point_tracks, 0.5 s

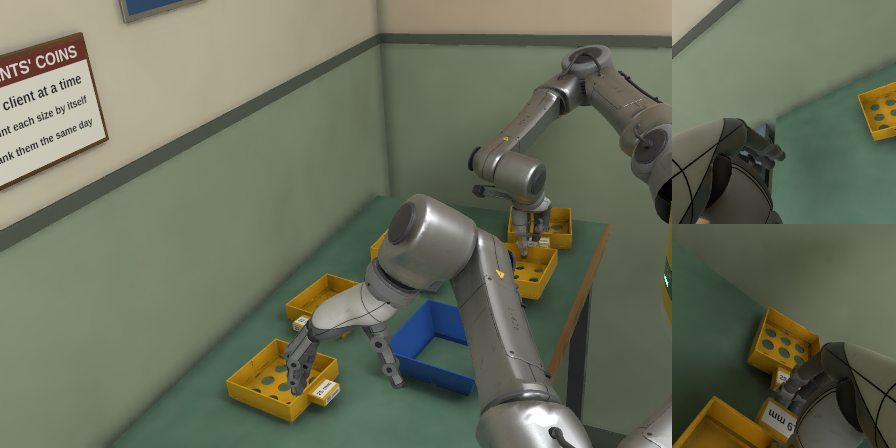R 407 45 1514, 10 89 44, 49 -42 76, 33, tips 14 25 134, 25 73 136, 6 73 135, -11 44 65. L 17 191 901, 10 89 44, 98 -2 -17, 104, tips 9 10 133, 25 -112 135, 6 -113 135, -11 -113 131. Base. Camera 807, -10 -89 -44
0: (527.1, 192.5, 1.462)
1: (522.4, 249.5, 1.494)
2: (529.3, 238.5, 1.535)
3: (0.014, 0.025, 0.134)
4: (0.025, 0.073, 0.136)
5: (0.006, 0.073, 0.135)
6: (-0.011, 0.044, 0.065)
10: (339.5, 293.2, 0.848)
11: (397.2, 374.5, 0.890)
12: (300.7, 373.2, 0.911)
13: (0.009, 0.010, 0.133)
14: (0.025, -0.112, 0.135)
15: (0.006, -0.113, 0.135)
16: (-0.011, -0.113, 0.131)
base: (0.000, 0.000, 0.000)

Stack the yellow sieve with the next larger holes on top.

0: (504.0, 162.5, 1.428)
1: (497.6, 219.1, 1.471)
2: (509.9, 213.2, 1.490)
3: (0.018, 0.068, 0.116)
4: (0.023, 0.050, 0.128)
5: (0.006, 0.054, 0.127)
6: (-0.011, 0.045, 0.061)
10: (339.0, 293.4, 0.848)
11: (396.9, 374.7, 0.890)
12: (300.5, 373.4, 0.911)
